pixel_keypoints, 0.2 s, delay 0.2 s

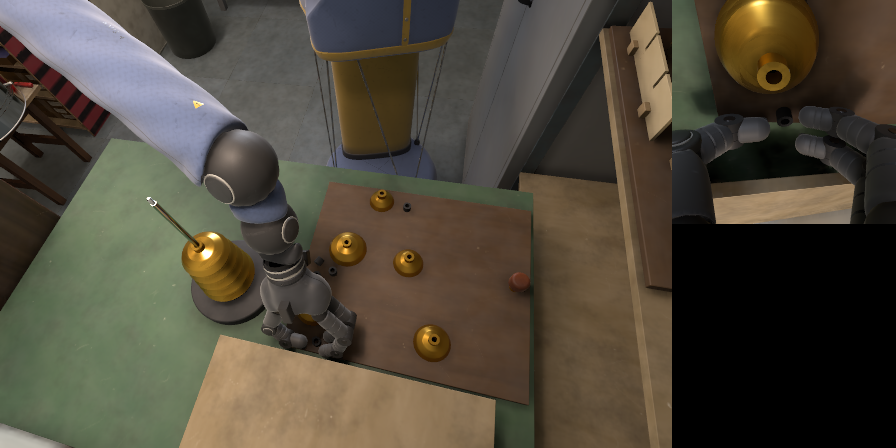R -36 214 646, 20 80 57, 96 -4 -28, 25, tips 0 -25 159, 15 23 160, -15 23 160. Base. Camera 1624, -10 -47 -88

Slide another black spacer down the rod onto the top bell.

R462610502470678500489680504t500505500i500495500m500495500
